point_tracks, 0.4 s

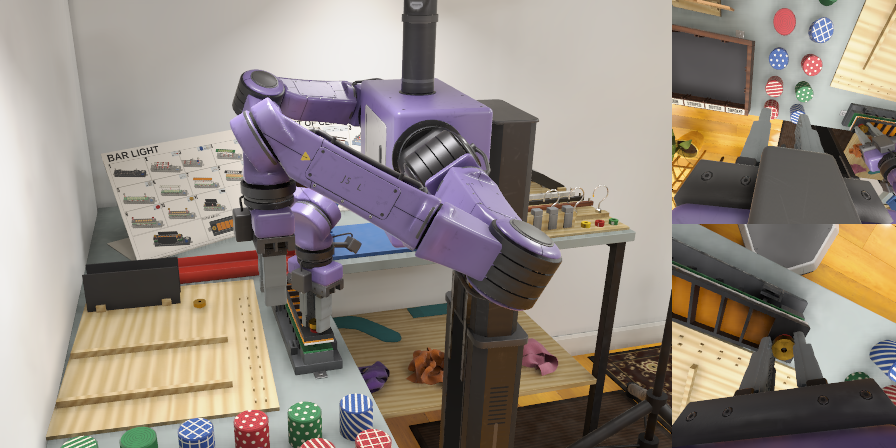R -37 180 1272, 1 93 36, 75 23 -62, 25. L -84 87 917, 1 93 36, -24 -35 91, 32. Base. Camera 1540, -1 -93 -36
0: (314.0, 261.0, 1.229)
1: (306.2, 316.3, 1.286)
2: (324.1, 324.1, 1.259)
10: (268.1, 203.4, 0.874)
11: (268.9, 279.9, 0.941)
12: (275.1, 296.7, 0.894)
base: (0.000, 0.000, 0.000)

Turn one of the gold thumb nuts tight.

0: (313.9, 261.2, 1.229)
1: (303.5, 315.1, 1.291)
2: (326.9, 325.7, 1.253)
10: (268.0, 203.4, 0.874)
11: (268.8, 279.9, 0.941)
12: (275.0, 296.7, 0.894)
